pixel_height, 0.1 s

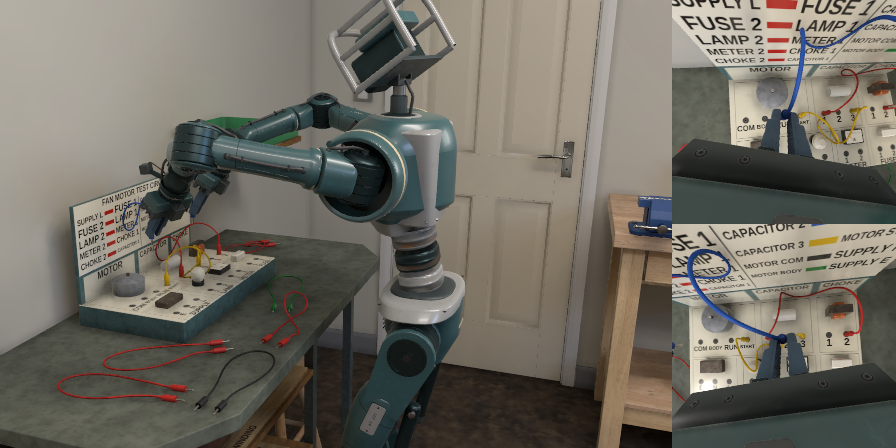R -368 474 1823, -49 87 9, 19 0 98, 11. L -432 480 1637, -46 82 33, 59 1 81, 11. Base. Camera 701, 0 27 96, 100 -1 0

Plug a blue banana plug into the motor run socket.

R187218203500500501489 L151238196500503501489 B500500500
